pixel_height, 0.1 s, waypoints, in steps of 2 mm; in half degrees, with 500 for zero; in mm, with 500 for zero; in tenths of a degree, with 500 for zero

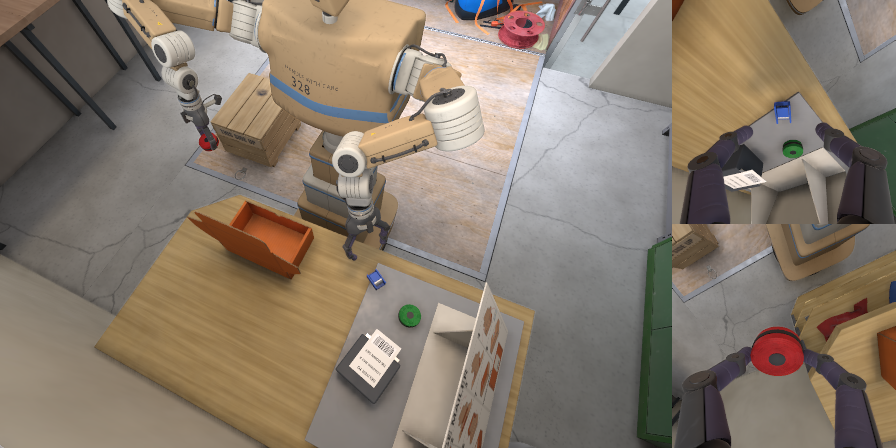R -446 833 715, -5 100 -6, 62 -2 -78, 53, tips 0 -43 146, 0 27 146. L 52 837 337, 14 96 -25, 87 0 49, 73, tips 0 45 146, 0 -45 147. Base. Camera 1833, -4 90 44, 100 4 0

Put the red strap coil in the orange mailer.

R216158498496446494485t500512499i500483495 L367247498500500500504t500502500i500497500 B500500499
